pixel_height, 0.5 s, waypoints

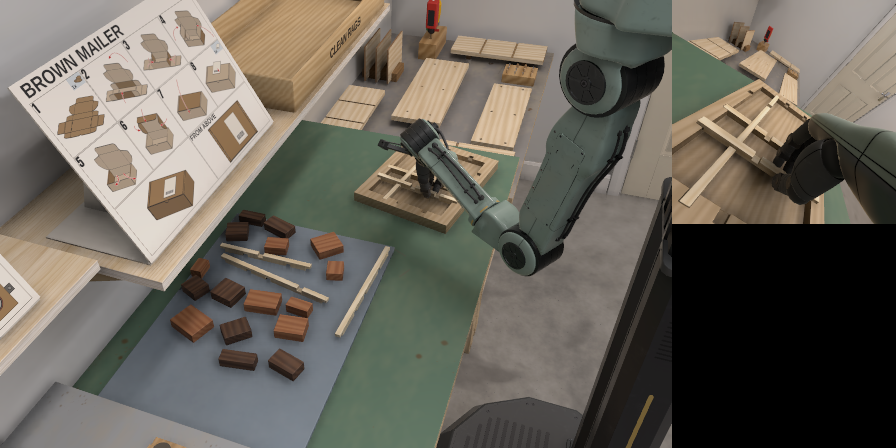R 210 1010 1358, -1 100 2, 55 -1 83, 6, tips 20 43 148, 31 68 150, 8 68 149, -13 52 68. Base. Camera 1050, -2 64 77, 100 3 0

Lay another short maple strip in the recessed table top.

R428189037501501499494t502521493i498490496m499492496r500499500 B500500499
